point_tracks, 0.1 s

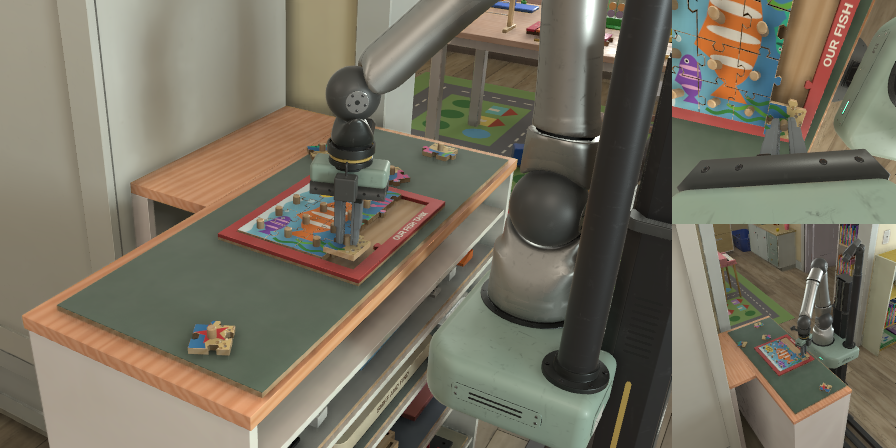R 18 16 1229, -3 88 47, 98 11 -15, 11. Base. Camera 643, 3 -89 -46
0: (349.6, 161.2, 1.172)
1: (336.6, 232.7, 1.231)
2: (356.6, 235.0, 1.226)
base: (0.000, 0.000, 0.000)

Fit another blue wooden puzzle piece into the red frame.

0: (349.7, 164.3, 1.175)
1: (340.1, 236.0, 1.232)
2: (353.0, 237.5, 1.229)
